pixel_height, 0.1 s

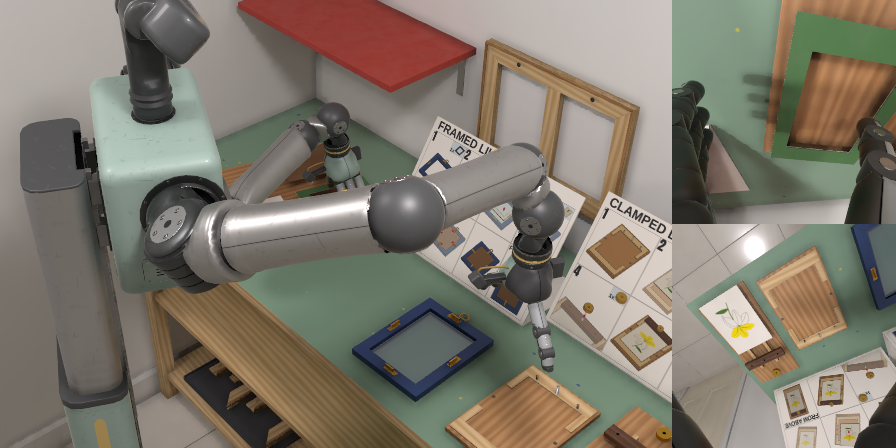R 293 1120 1190, -1 100 1, -27 -1 96, 126, tips 0 -103 125, 23 101 129, 0 101 129, -23 101 129. L 14 1380 1907, 12 99 9, -47 -3 88, 126, tips 0 75 145, 23 -73 147, 0 -73 147, -23 -73 147. Base. Camera 1443, 0 61 80, 100 1 0

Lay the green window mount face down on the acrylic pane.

R518326323t500501500i500501499m500501499r500501499 L343188058494505507500t500500500i500500500m500500500r500500500 B500500500
